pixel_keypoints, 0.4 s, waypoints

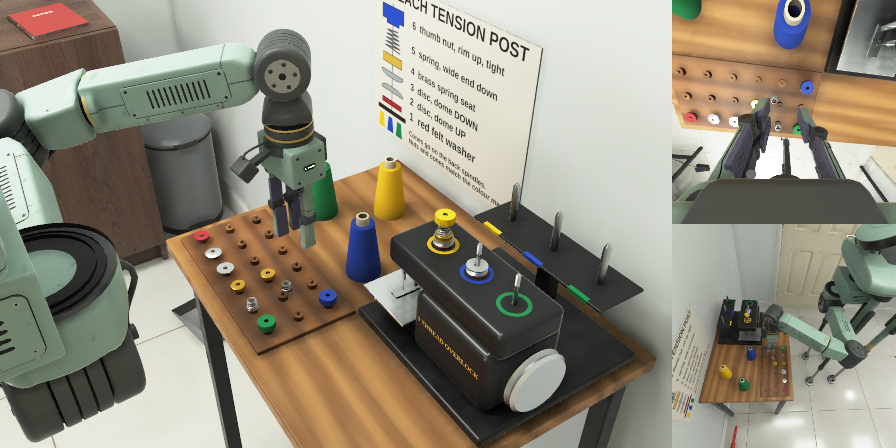R -54 6 991, 4 81 59, 60 45 -66, 36. Base. Camera 715, -3 -80 -59

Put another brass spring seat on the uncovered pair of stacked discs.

R421448573420534567439560570 B500500500
